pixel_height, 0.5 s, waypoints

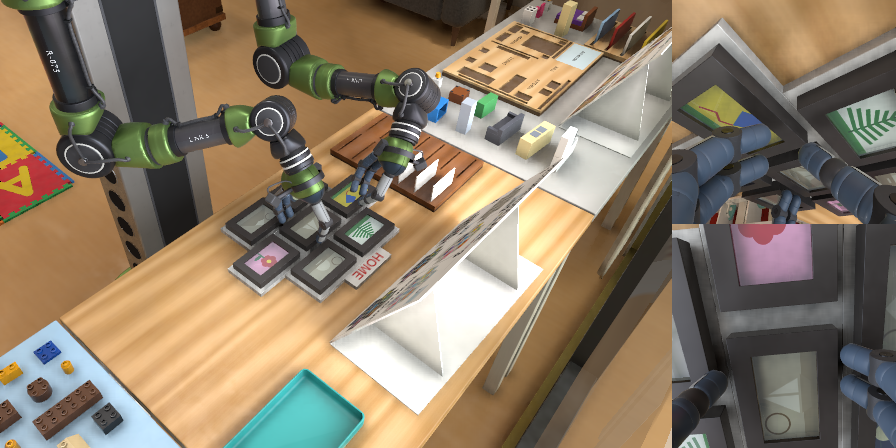R -39 799 790, -1 100 0, -76 -1 65, 77, tips 0 -47 145, 12 46 147, -12 46 147. L 82 781 869, -50 86 -8, 17 0 -99, 19, tips 0 19 146, 12 -17 146, -12 -17 146. Base. Camera 839, 2 71 71, 100 -4 0

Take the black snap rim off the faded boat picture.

R300231018500500500503t500497501i500500500m500500500 L357198042500500499501t500500500i500500500m500500500 B500500500
